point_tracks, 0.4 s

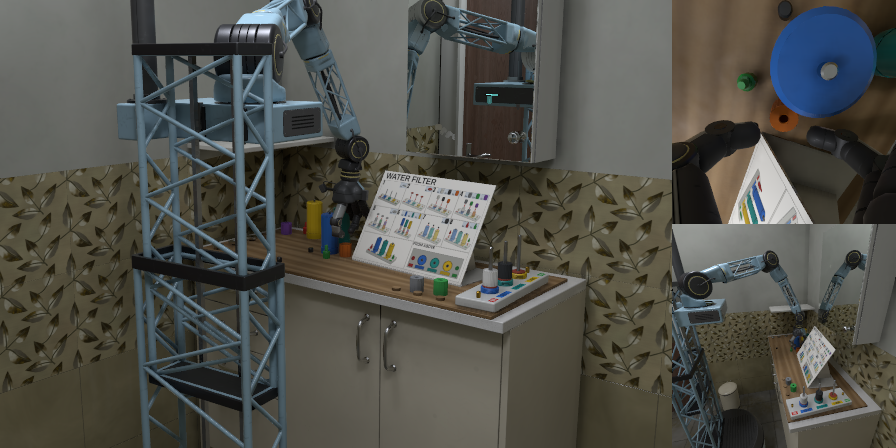R 31 34 2542, -7 97 23, 48 -17 86, 46, tips 0 -36 158, 30 125 157, 0 34 160, -30 125 157. Base. Camera 1493, 0 -98 -20
0: (347.6, 196.4, 2.514)
1: (339.9, 235.7, 2.513)
2: (349.8, 231.8, 2.570)
3: (0.000, -0.036, 0.158)
4: (0.030, 0.125, 0.157)
5: (0.000, 0.034, 0.160)
6: (-0.030, 0.125, 0.157)
base: (0.000, 0.000, 0.000)

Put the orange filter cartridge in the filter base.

0: (347.6, 200.3, 2.517)
1: (340.0, 239.6, 2.517)
2: (349.9, 235.5, 2.573)
3: (0.000, -0.036, 0.159)
